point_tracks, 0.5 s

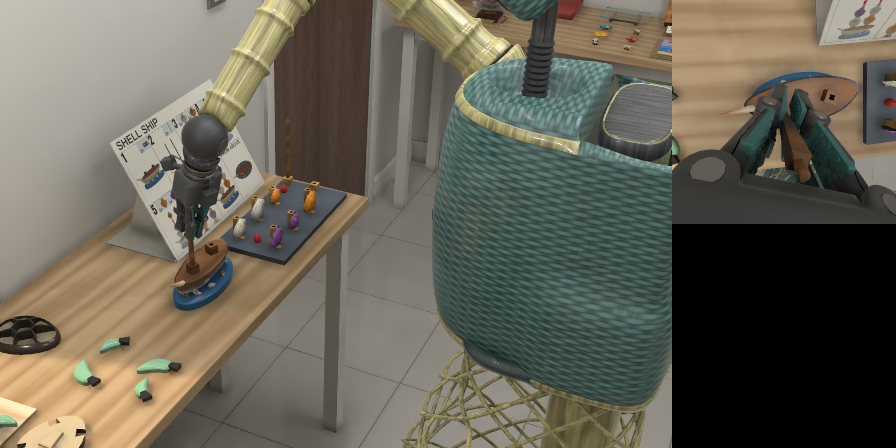R -298 5 1890, -23 72 66, 72 -33 61, 7. Base. Camera 1134, 2 -86 -50
0: (196.1, 181.0, 1.811)
1: (183.0, 227.4, 1.882)
2: (193.7, 223.0, 1.898)
base: (0.000, 0.000, 0.000)

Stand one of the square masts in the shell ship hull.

0: (197.0, 186.4, 1.818)
1: (185.3, 232.1, 1.890)
2: (193.3, 228.8, 1.903)
base: (0.000, 0.000, -0.001)
